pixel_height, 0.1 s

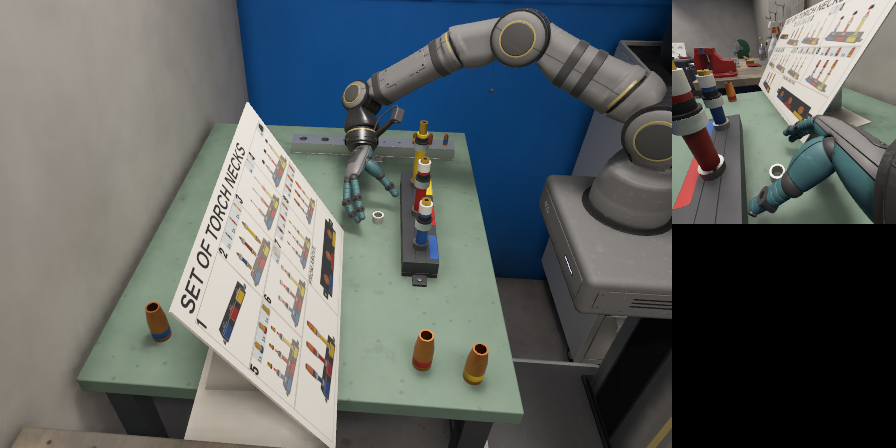R 75 587 758, 50 71 -50, -71 0 -71, 81, tips 12 -11 103, 20 89 104, 5 90 105. Base. Camera 627, 0 64 77, 100 0 0

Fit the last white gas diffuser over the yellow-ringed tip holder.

R376203041503494503498t500509502i500493501m500496500 B500500500
